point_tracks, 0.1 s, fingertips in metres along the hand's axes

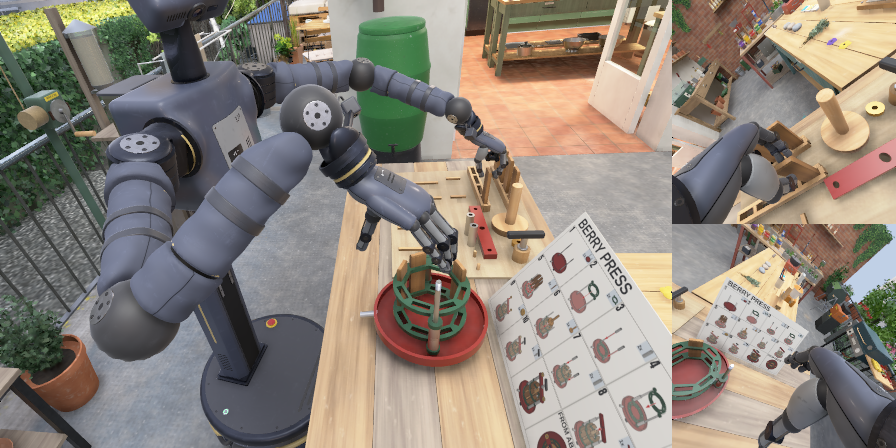R 94 34 542, 10 80 59, 95 9 -28, 96, tips 15 -12 123, 21 106 124, 4 106 125, -13 107 122, -28 104 102. L 460 -153 1163, 9 80 60, -99 2 13, 24, tips 15 -28 124, 23 -66 126, 6 -66 125, -10 -40 66, -21 -39 59. Base. Camera 745, -10 -80 -59
0: (402.3, 172.6, 0.470)
1: (361.6, 242.8, 0.558)
2: (444.4, 252.0, 0.525)
3 thumb: (0.015, -0.012, 0.123)
4 index: (0.021, 0.106, 0.124)
5 middle: (0.004, 0.106, 0.125)
6 ring: (-0.013, 0.107, 0.122)
7 little: (-0.028, 0.104, 0.102)
10: (493.4, 135.3, 1.091)
11: (479.9, 172.6, 1.166)
12: (494.9, 172.0, 1.160)
13 thumb: (0.015, -0.028, 0.124)
14 index: (0.023, -0.066, 0.126)
15 middle: (0.006, -0.066, 0.125)
16 ring: (-0.010, -0.040, 0.066)
17 little: (-0.021, -0.039, 0.059)
base: (0.000, 0.000, 0.000)

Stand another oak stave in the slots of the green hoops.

0: (402.4, 172.7, 0.470)
1: (361.6, 242.9, 0.558)
2: (444.5, 252.1, 0.525)
10: (493.4, 135.3, 1.091)
11: (480.8, 172.6, 1.165)
12: (494.1, 172.1, 1.160)
13 thumb: (0.015, -0.032, 0.124)
14 index: (0.023, -0.060, 0.126)
15 middle: (0.006, -0.061, 0.125)
16 ring: (-0.010, -0.041, 0.066)
17 little: (-0.022, -0.039, 0.060)
